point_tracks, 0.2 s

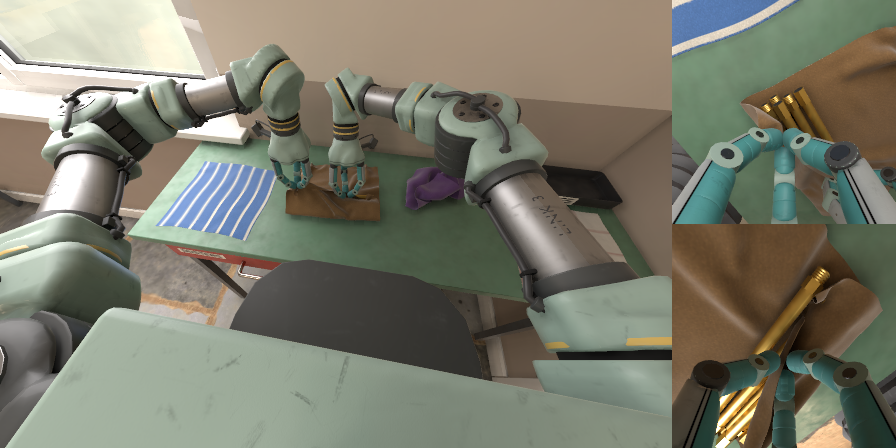R 28 -89 622, 3 79 62, 10 61 -79, 8, tips 0 -13 146, 10 6 147, -10 6 147. L -99 -107 569, 0 56 83, 6 -83 56, 0, tips 0 7 148, 7 -5 148, -8 -4 148. Base. Head 10 56. Camera 1247, 0 -56 -83
0: (345.1, 148.0, 0.548)
1: (344.6, 188.6, 0.632)
2: (345.9, 193.5, 0.611)
3: (0.000, -0.013, 0.146)
4: (0.010, 0.006, 0.147)
5: (-0.010, 0.006, 0.147)
10: (287.5, 139.8, 0.470)
11: (296.5, 177.9, 0.575)
12: (295.2, 183.7, 0.564)
13: (0.000, 0.007, 0.148)
14: (0.007, -0.005, 0.148)
15: (-0.008, -0.004, 0.148)
base: (0.000, 0.000, 0.000)
head: (0.173, 0.976)

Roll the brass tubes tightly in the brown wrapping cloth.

0: (344.7, 147.5, 0.551)
1: (344.5, 188.5, 0.632)
2: (345.4, 192.1, 0.617)
3: (0.000, -0.009, 0.146)
4: (0.005, 0.003, 0.147)
5: (-0.005, 0.003, 0.147)
10: (287.5, 139.8, 0.470)
11: (297.9, 171.3, 0.589)
12: (293.7, 190.9, 0.550)
13: (0.000, -0.027, 0.124)
14: (-0.033, 0.019, 0.110)
15: (0.029, 0.017, 0.111)
